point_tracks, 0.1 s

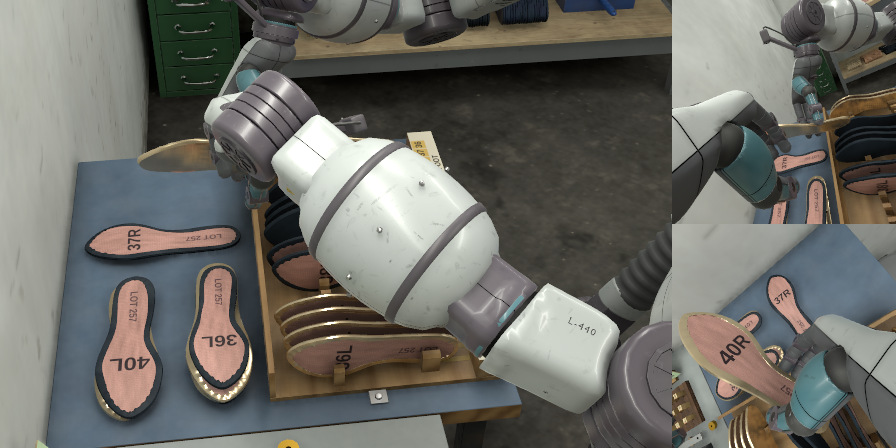R -113 -92 1345, 20 92 -33, -58 38 72, 53, tips 22 21 153, 30 95 154, 5 94 154. L -112 -55 1183, -7 60 80, 42 74 -52, 36, tips 21 -29 153, 30 -86 154, 6 -86 154. Base. Camera 993, 1 -75 -66
0: (240.1, 81.4, 1.384)
1: (268.2, 145.5, 1.319)
2: (240.9, 167.8, 1.371)
3: (0.022, 0.021, 0.153)
4: (0.030, 0.095, 0.154)
5: (0.005, 0.094, 0.154)
10: (243.2, 110.4, 1.087)
11: (252.1, 194.9, 1.168)
12: (235.1, 161.7, 1.198)
13: (0.021, -0.029, 0.153)
14: (0.030, -0.086, 0.154)
15: (0.006, -0.086, 0.154)
base: (0.000, 0.000, 0.000)

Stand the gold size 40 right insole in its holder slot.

0: (252.3, 77.7, 1.401)
1: (276.5, 138.1, 1.331)
2: (260.3, 159.3, 1.376)
3: (0.023, 0.043, 0.149)
4: (0.030, 0.083, 0.152)
5: (0.006, 0.084, 0.152)
10: (239.3, 81.0, 1.122)
11: (245.6, 165.1, 1.203)
12: (232.4, 132.6, 1.233)
13: (0.022, -0.029, 0.153)
